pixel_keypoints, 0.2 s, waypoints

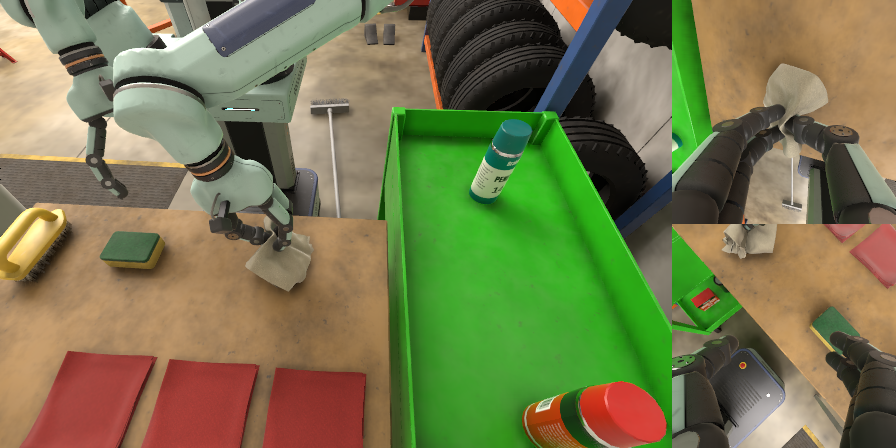R -343 -105 610, 30 81 51, -76 53 -38, 120, tips 0 -73 177, 15 70 178, -15 70 178. L -112 22 564, 27 56 78, -96 24 16, 0, tips 0 11 178, 15 -7 179, -15 -7 179. Camera 1345, -2 -60 -80

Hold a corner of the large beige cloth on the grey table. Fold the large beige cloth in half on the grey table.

R319339532392399507328457495t500501500i500500500m500500500 L440396393450483413463480418t500487494i500510496m500511495
